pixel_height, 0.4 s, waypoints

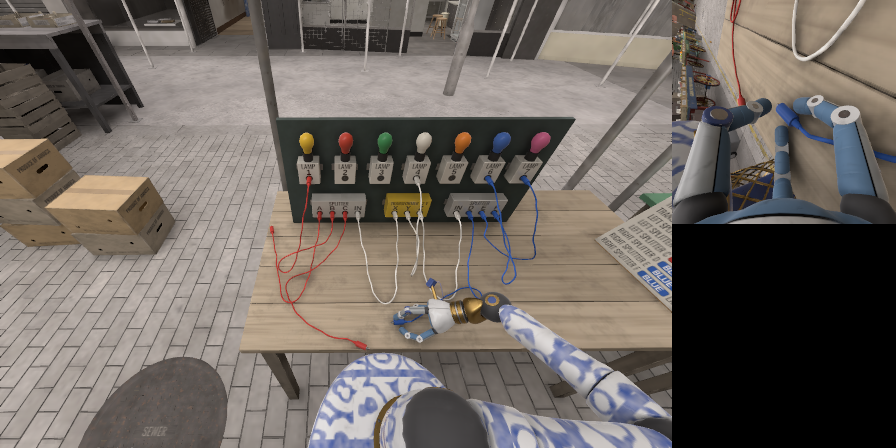R 197 756 329, -83 55 10, 55 83 -7, 32, tips 0 -25 146, 21 9 145, -23 9 145. Base. Head 0 46. Camera 774, 0 72 70, 100 0 0

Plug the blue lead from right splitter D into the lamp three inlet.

R401320020500500500515t500499501i506511502m493512503 B500500500 E499500
